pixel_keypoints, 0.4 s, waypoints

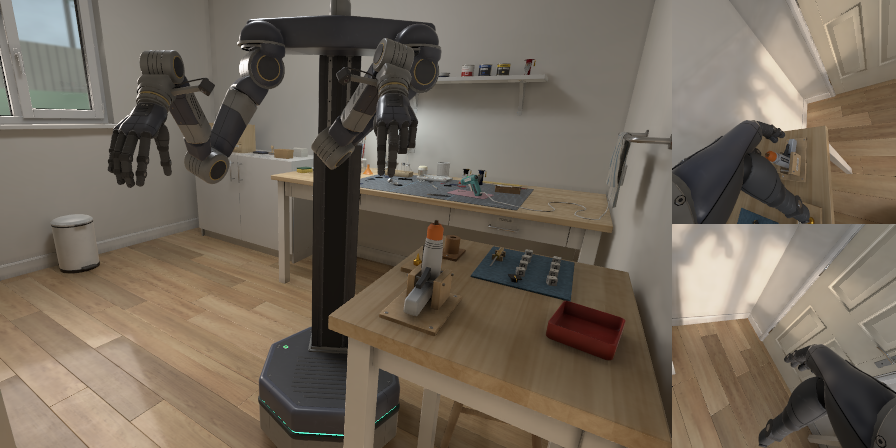R -357 -96 724, -3 96 29, -4 28 -96, 96, tips 15 -12 123, 21 106 124, 4 106 125, -13 107 122, -28 104 102. L 94 -116 729, -3 96 29, 4 -28 96, 96, tips 15 12 123, 24 -105 124, 6 -106 125, -10 -40 67, -21 -39 62. Base. Camera 335, 3 -96 -28

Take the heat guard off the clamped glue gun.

R310329500 L556317489549409476553419504t500485502i500517501m500514500r500500500l500500497 B500500500
